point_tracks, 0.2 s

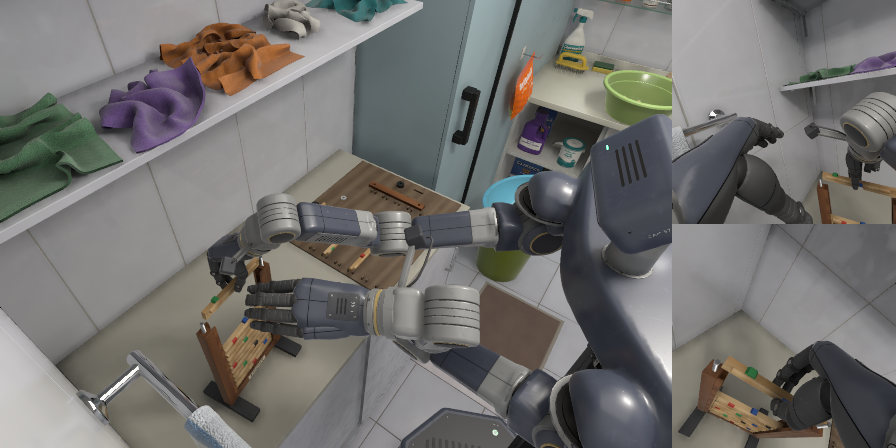R -211 120 877, -5 77 64, -88 -34 34, 10, tips 15 31 124, 24 56 126, 6 57 125, -11 42 56, -22 41 51. L -67 111 643, -55 19 81, 83 23 50, 96, tips 15 12 123, 21 -106 124, 4 -106 125, -13 -107 122, -28 -104 102. Base. Camera 1852, 0 -71 -70
0: (223.2, 238.2, 0.801)
1: (236.0, 285.5, 0.872)
2: (224.1, 279.8, 0.882)
3: (0.015, 0.031, 0.124)
4: (0.024, 0.056, 0.126)
5: (0.006, 0.057, 0.125)
6: (-0.011, 0.042, 0.056)
7: (-0.022, 0.041, 0.051)
10: (334.2, 293.4, 0.545)
11: (323.0, 304.0, 0.672)
12: (253.4, 292.7, 0.614)
13: (0.015, 0.012, 0.123)
14: (0.021, -0.106, 0.124)
15: (0.004, -0.106, 0.125)
16: (-0.013, -0.107, 0.122)
17: (-0.028, -0.104, 0.102)
base: (0.000, 0.000, 0.000)

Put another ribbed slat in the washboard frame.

0: (224.4, 242.2, 0.811)
1: (234.9, 287.9, 0.883)
2: (227.1, 284.0, 0.890)
3: (0.016, 0.043, 0.120)
4: (0.022, 0.049, 0.124)
5: (0.006, 0.052, 0.123)
6: (-0.011, 0.043, 0.056)
10: (334.1, 293.5, 0.545)
11: (323.0, 304.0, 0.672)
12: (253.3, 292.7, 0.614)
